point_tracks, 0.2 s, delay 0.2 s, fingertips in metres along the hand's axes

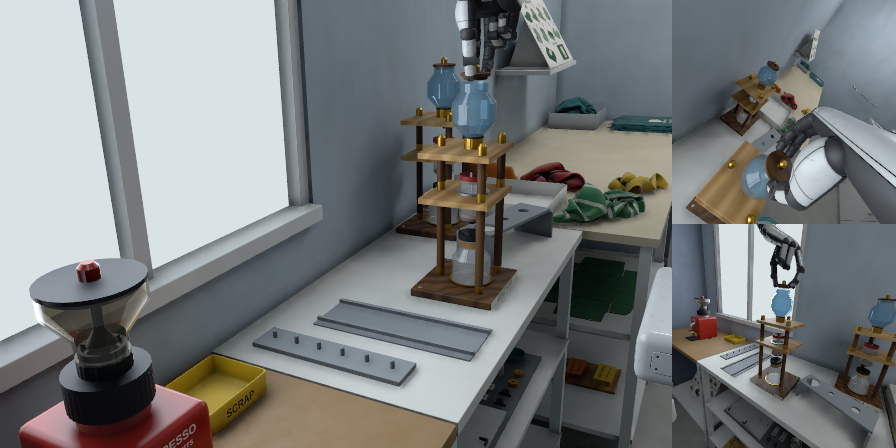R 282 -313 1280, 5 95 31, 43 -30 85, 52, tips 22 28 176, 34 101 178, 9 101 178, -14 61 79, -31 60 72. Base. Camera 593, -5 -95 -31
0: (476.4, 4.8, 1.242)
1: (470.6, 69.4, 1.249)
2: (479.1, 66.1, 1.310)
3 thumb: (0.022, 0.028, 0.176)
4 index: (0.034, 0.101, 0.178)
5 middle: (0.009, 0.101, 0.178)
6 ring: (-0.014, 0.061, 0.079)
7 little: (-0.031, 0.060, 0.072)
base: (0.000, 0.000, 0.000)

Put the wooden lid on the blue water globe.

0: (476.4, 9.1, 1.244)
1: (471.6, 73.1, 1.258)
2: (478.2, 70.3, 1.306)
3 thumb: (0.023, 0.043, 0.173)
4 index: (0.033, 0.092, 0.176)
5 middle: (0.009, 0.094, 0.176)
